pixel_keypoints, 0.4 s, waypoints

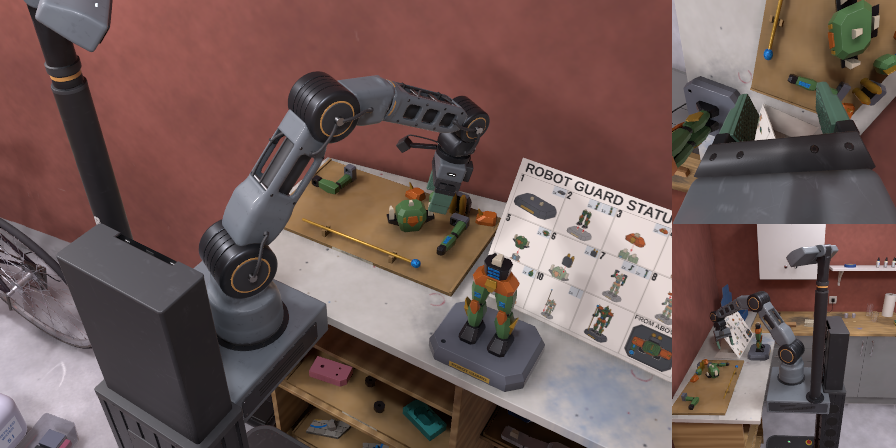R 215 -59 1521, -21 78 58, 7 -58 81, 72. Base. Camera 1121, -4 -77 -64

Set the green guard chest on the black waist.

R586380588580465582573435579 B500500500
